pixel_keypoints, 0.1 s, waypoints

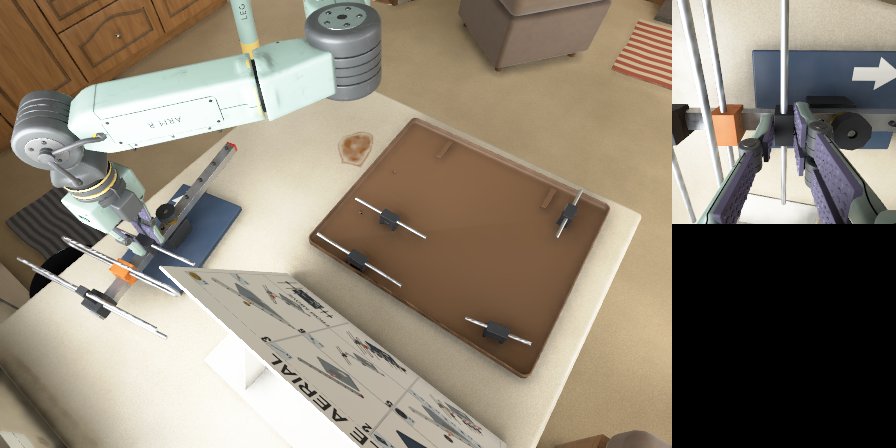R -318 25 692, 4 54 84, 43 -77 47, 19. Base. Camera 671, -4 -54 -84

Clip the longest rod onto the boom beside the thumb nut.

R270457499297538496316504502 B500500500
